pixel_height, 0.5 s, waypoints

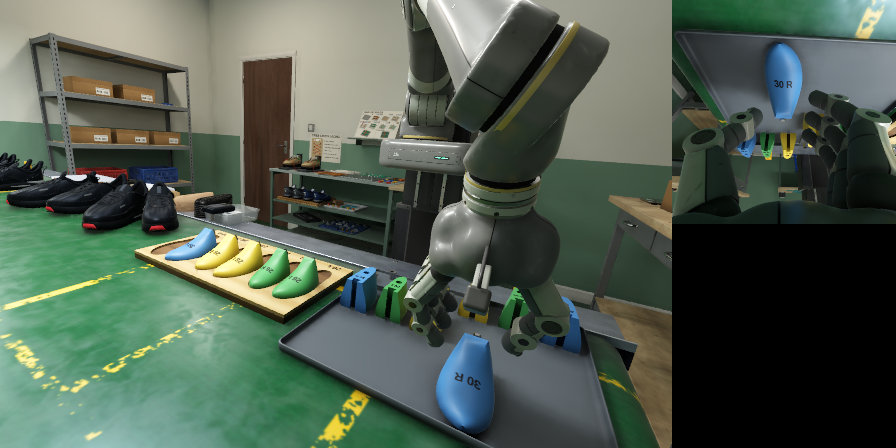R 186 207 339, 20 93 32, -85 0 53, 58, tips 0 -42 176, 30 40 178, 0 39 178, -30 39 178. Base. Camera 317, 2 26 97, 100 -7 0

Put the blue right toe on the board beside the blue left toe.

R469362042500499500510t500495500i500504500m500505500r500505500 B500500500
